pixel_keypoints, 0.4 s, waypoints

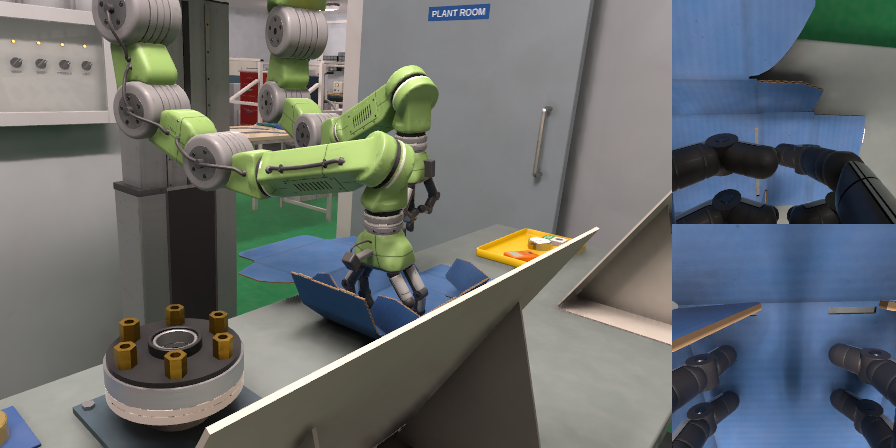R 79 146 862, 4 94 35, -76 -20 62, 62, tips 19 -39 146, 18 38 144, -18 42 146, -18 -42 147. L 144 1 1032, 4 93 36, 65 -29 70, 0, tips 0 0 147, 18 -11 108, -18 -11 108, -18 11 108. Base. Camera 1269, 5 -96 -27

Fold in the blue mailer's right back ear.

R543547506566659507522633510t500499501i500504503m500500500r500500500 L558422553560503553555508554t500499500i500499501m500500501r500501500 B501500500
